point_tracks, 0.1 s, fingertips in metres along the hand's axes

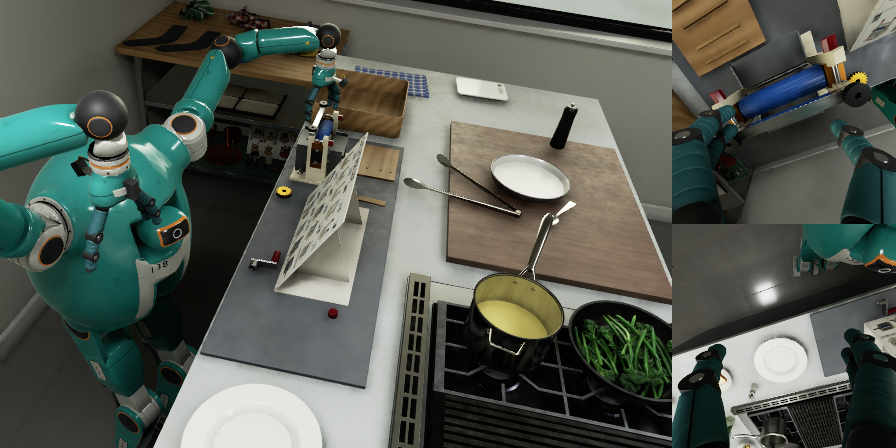R -365 24 993, -10 78 62, 42 -53 73, 126, tips 0 -75 146, 12 74 147, -12 74 147. L -47 -357 1812, -11 77 63, -60 45 -66, 106, tips 0 62 146, 12 -61 147, -12 -61 147. Base. Camera 1078, 10 -78 -62
0: (112.1, 179.1, 0.918)
1: (90.6, 261.7, 0.940)
2: (150.0, 214.5, 1.047)
3 thumb: (0.000, -0.075, 0.146)
4 index: (0.012, 0.074, 0.147)
5 middle: (-0.012, 0.074, 0.147)
10: (323.6, 72.7, 1.736)
11: (307.1, 115.2, 1.770)
12: (332.0, 102.3, 1.853)
13 thumb: (0.000, 0.062, 0.146)
14 index: (0.012, -0.061, 0.147)
15 middle: (-0.012, -0.061, 0.147)
base: (0.000, 0.000, 0.000)

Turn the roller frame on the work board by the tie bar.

0: (112.2, 179.2, 0.919)
1: (90.7, 261.8, 0.940)
2: (150.1, 214.6, 1.047)
10: (322.8, 77.4, 1.744)
11: (306.6, 119.8, 1.779)
12: (331.7, 106.5, 1.861)
